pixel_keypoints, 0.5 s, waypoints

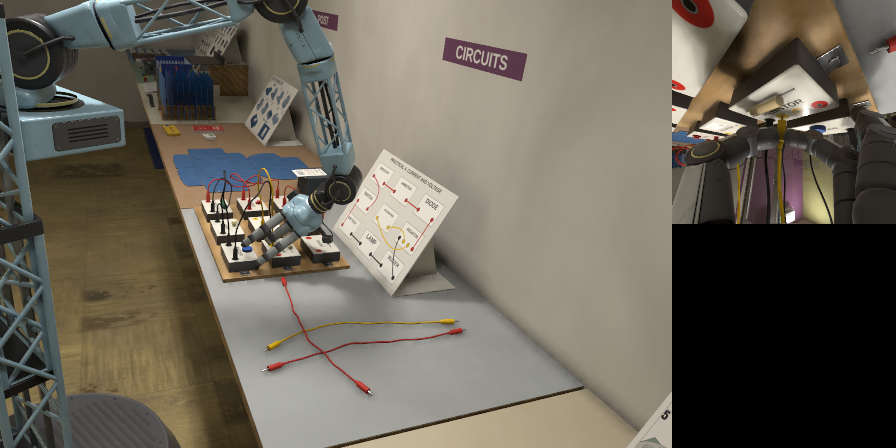R -171 37 1515, -69 49 53, -41 34 -85, 4, tips 0 -18 158, 30 95 176, 0 9 161, -30 95 176. Base. Camera 712, 8 -92 -39

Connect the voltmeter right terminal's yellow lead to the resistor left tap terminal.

R465491502438521500436525505t500517489i500500500m500475482r500500500 B500500500
